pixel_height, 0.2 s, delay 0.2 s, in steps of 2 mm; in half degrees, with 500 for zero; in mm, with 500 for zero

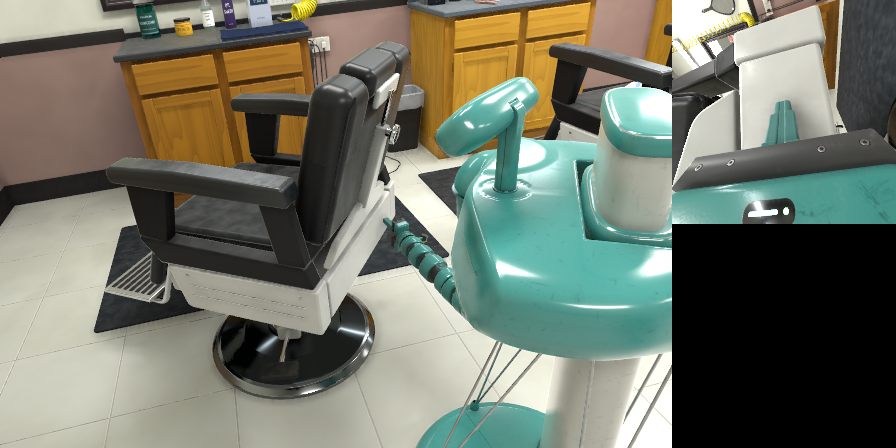R 108 959 1655, -41 -11 90, -5 99 9, 0. Camera 1450, -4 50 87, 100 9 0

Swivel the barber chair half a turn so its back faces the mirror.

R380210246494487497500
